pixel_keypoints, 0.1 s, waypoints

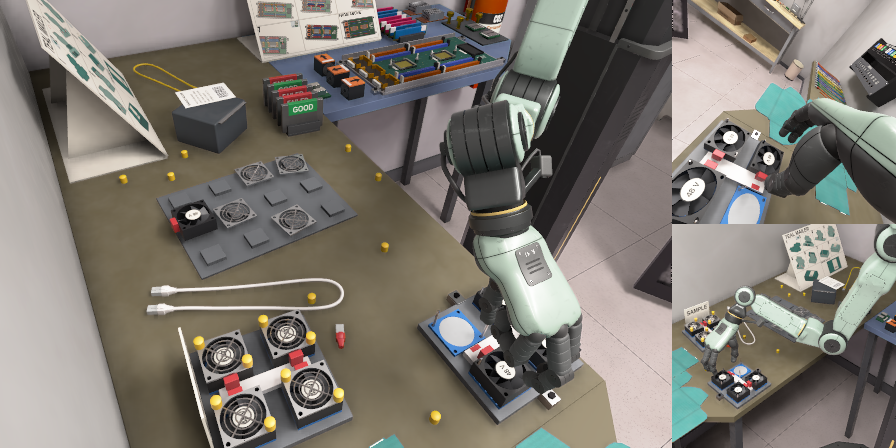R 223 147 580, -4 72 69, 45 63 -63, 71, tips 20 11 149, 31 101 150, 8 101 150, -13 49 79. Base. Camera 594, 5 -72 -69

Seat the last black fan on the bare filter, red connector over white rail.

R691565507641619504683700507t500504500i500499500m500497500r500500501
